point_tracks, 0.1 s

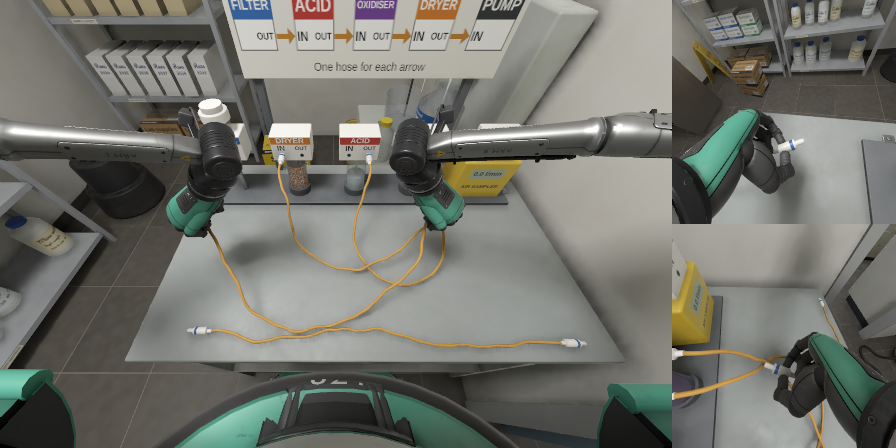R 210 -27 519, 3 22 97, 84 53 -15, 2, tips 17 34 106, 18 58 108, 6 45 63, -10 43 56, -22 42 51. L -278 -12 502, -8 27 96, 84 -50 21, 3, tips 18 -34 106, 18 -58 108, 7 -44 63, -10 -43 56, -22 -42 51. Base. Head 0 49. Camera 533, 0 -60 -80
0: (454.3, 192.0, 0.402)
1: (424.5, 208.5, 0.520)
2: (433.5, 213.7, 0.517)
3: (0.017, 0.034, 0.106)
4: (0.018, 0.058, 0.108)
5: (0.006, 0.045, 0.063)
6: (-0.010, 0.043, 0.056)
7: (-0.022, 0.042, 0.051)
10: (173.9, 196.4, 0.387)
11: (211.4, 214.7, 0.504)
12: (201.4, 219.9, 0.500)
13: (0.018, -0.034, 0.106)
14: (0.018, -0.058, 0.108)
15: (0.007, -0.044, 0.063)
16: (-0.010, -0.043, 0.056)
17: (-0.022, -0.042, 0.051)
base: (0.000, 0.000, 0.000)
head: (0.002, 0.851)

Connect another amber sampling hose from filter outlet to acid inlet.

0: (426.5, 178.0, 0.407)
1: (402.0, 199.4, 0.525)
2: (410.3, 203.0, 0.523)
3: (0.019, 0.040, 0.103)
4: (0.019, 0.051, 0.104)
5: (0.006, 0.044, 0.063)
6: (-0.010, 0.043, 0.055)
7: (-0.021, 0.042, 0.051)
10: (174.0, 181.8, 0.396)
11: (212.6, 204.0, 0.513)
12: (203.7, 207.5, 0.510)
13: (0.019, -0.039, 0.103)
14: (0.020, -0.051, 0.104)
15: (0.007, -0.045, 0.063)
16: (-0.010, -0.042, 0.056)
17: (-0.021, -0.042, 0.051)
